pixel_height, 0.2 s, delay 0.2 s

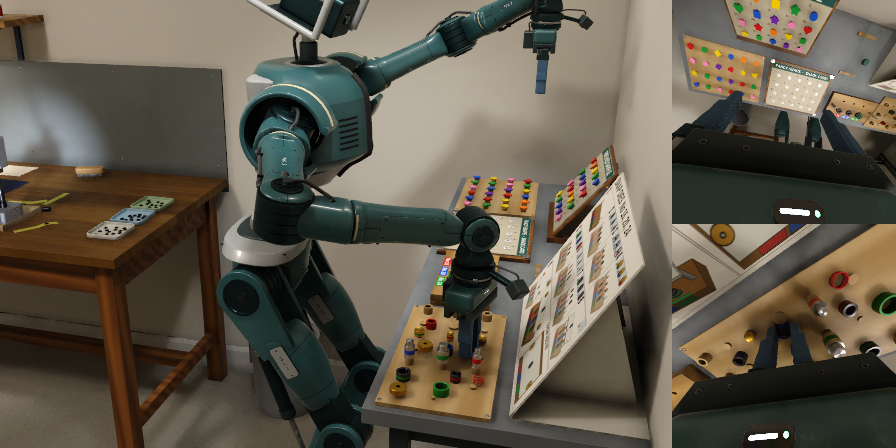R 215 638 1099, 0 100 0, -54 0 -84, 19. L 455 312 1693, 0 100 0, -26 0 -97, 110. Base. Camera 655, 0 36 93, 100 1 0

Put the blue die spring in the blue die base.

R468338032500500500493 B500500500
